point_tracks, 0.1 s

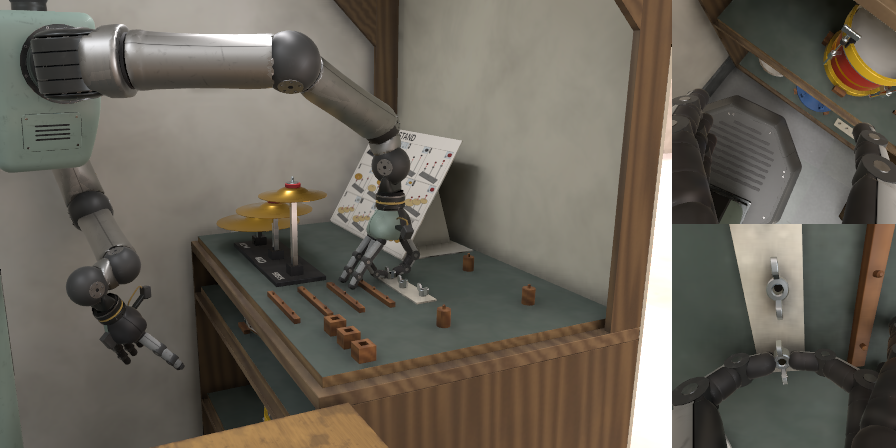R 110 110 1341, 1 97 23, -92 10 -38, 9, tips 0 -16 128, 23 93 137, 0 11 130, -23 94 137. L -390 283 1388, 37 70 60, 81 7 -58, 126, tips 0 76 145, 23 -74 147, 0 -74 147, -23 -74 147. Base. Camera 1254, -1 -97 -24
0: (389.1, 219.6, 1.313)
1: (394.6, 275.3, 1.347)
2: (382.0, 277.1, 1.336)
3: (0.000, -0.016, 0.128)
4: (0.023, 0.093, 0.137)
5: (0.000, 0.011, 0.130)
6: (-0.023, 0.094, 0.137)
10: (120.3, 321.3, 1.316)
11: (175.3, 362.3, 1.346)
12: (131.0, 349.4, 1.431)
13: (0.000, 0.076, 0.145)
14: (0.023, -0.074, 0.147)
15: (0.000, -0.074, 0.147)
16: (-0.023, -0.074, 0.147)
base: (0.000, 0.000, 0.000)

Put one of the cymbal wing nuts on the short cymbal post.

0: (389.2, 219.4, 1.313)
1: (392.7, 275.4, 1.345)
2: (384.1, 276.6, 1.338)
3: (0.000, -0.009, 0.124)
4: (0.023, 0.086, 0.141)
5: (0.000, -0.001, 0.123)
6: (-0.023, 0.087, 0.141)
10: (120.3, 321.3, 1.316)
11: (175.2, 362.4, 1.346)
12: (130.9, 349.4, 1.431)
